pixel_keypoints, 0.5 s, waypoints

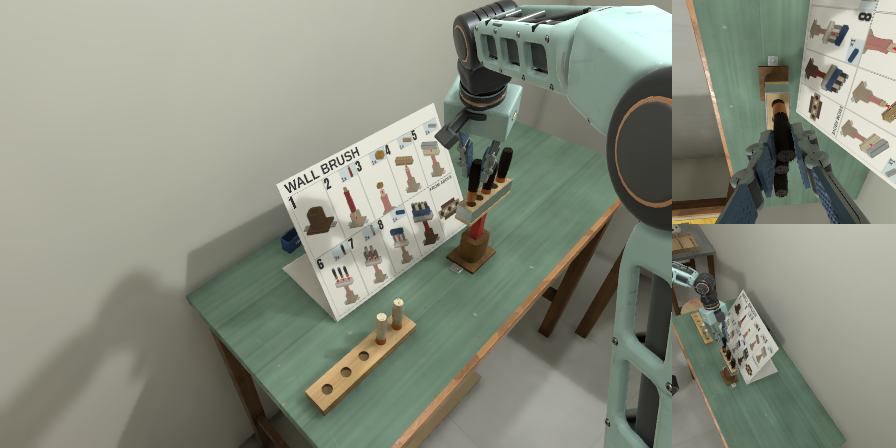R 248 -99 781, 22 48 85, -85 -33 41, 20. Base. Camera 751, -5 -72 -69

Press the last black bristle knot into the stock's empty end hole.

R643348503647419505632412500 B500500500
